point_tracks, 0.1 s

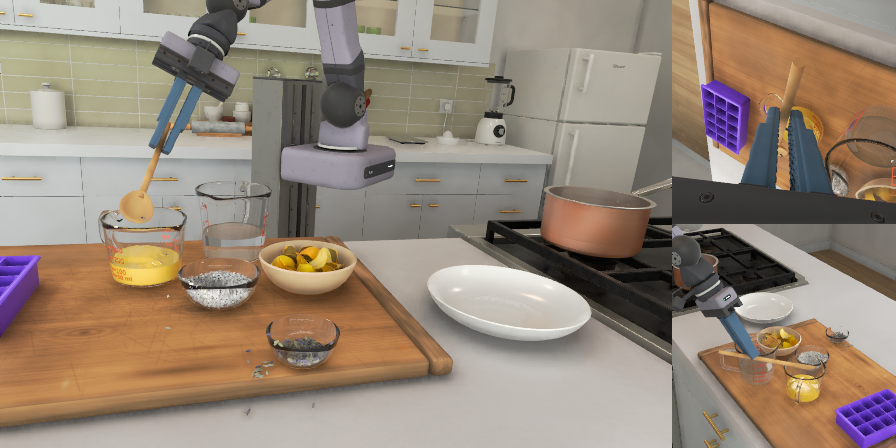R -277 -128 800, -33 92 -23, 82 40 40, 10. Camera 303, 6 -96 -27
0: (190.8, 78.1, 0.827)
1: (151.7, 137.8, 0.794)
2: (170.1, 146.6, 0.806)

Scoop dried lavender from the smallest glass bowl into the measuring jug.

0: (192.4, 71.0, 0.813)
1: (152.7, 132.3, 0.786)
2: (164.4, 138.9, 0.796)
